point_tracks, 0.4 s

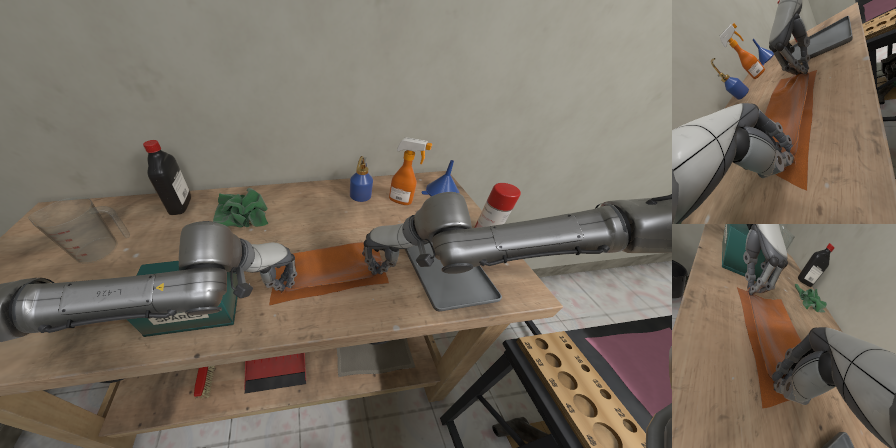R 105 110 676, 0 74 67, -87 -34 37, 0, tips 18 45 133, 26 56 135, 7 57 135, -11 47 60. L -129 144 638, 0 74 67, -69 49 -53, 0, tips 19 -50 132, 27 -61 136, 6 -55 132, -11 -47 60. Base. Head -8 42. Camera 734, 0 -74 -67
0: (382.8, 232.6, 0.596)
1: (380.9, 268.7, 0.673)
2: (373.5, 265.5, 0.680)
3: (0.018, 0.045, 0.133)
4: (0.026, 0.056, 0.135)
5: (0.007, 0.057, 0.135)
6: (-0.011, 0.047, 0.060)
10: (272.3, 250.1, 0.557)
11: (276.9, 286.9, 0.633)
12: (283.7, 281.8, 0.643)
13: (0.019, -0.050, 0.132)
14: (0.027, -0.061, 0.136)
15: (0.006, -0.055, 0.132)
16: (-0.011, -0.047, 0.060)
base: (0.000, 0.000, 0.000)
head: (-0.138, 0.734)

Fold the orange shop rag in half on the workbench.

0: (383.4, 236.8, 0.603)
1: (381.5, 272.0, 0.679)
2: (374.2, 268.8, 0.687)
3: (0.019, 0.059, 0.127)
4: (0.024, 0.049, 0.132)
5: (0.006, 0.049, 0.131)
10: (272.0, 254.8, 0.561)
11: (276.6, 290.8, 0.637)
12: (283.4, 285.5, 0.648)
13: (0.019, -0.061, 0.127)
14: (0.024, -0.050, 0.132)
15: (0.006, -0.053, 0.132)
